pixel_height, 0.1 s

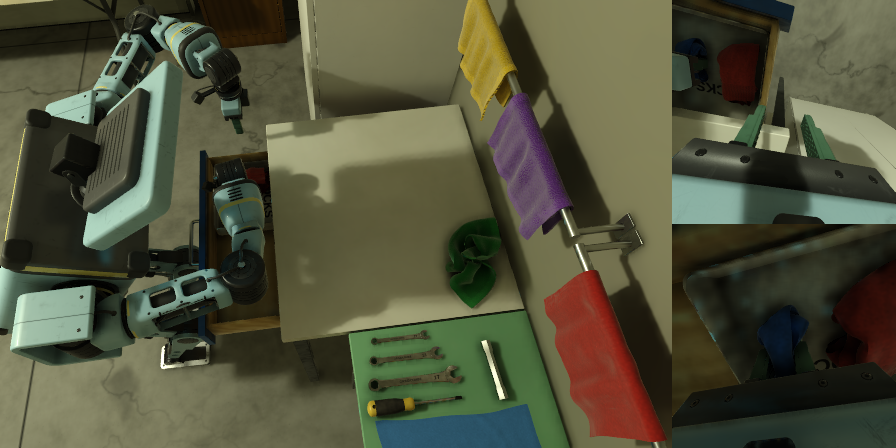R -277 1190 634, 1 100 0, -13 0 99, 23. L -290 1031 844, 0 100 1, -12 -1 99, 50. Base. Camera 1212, -1 90 45, 100 1 0

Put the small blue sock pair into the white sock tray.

R247212015500500500499 L238121180 B500500500
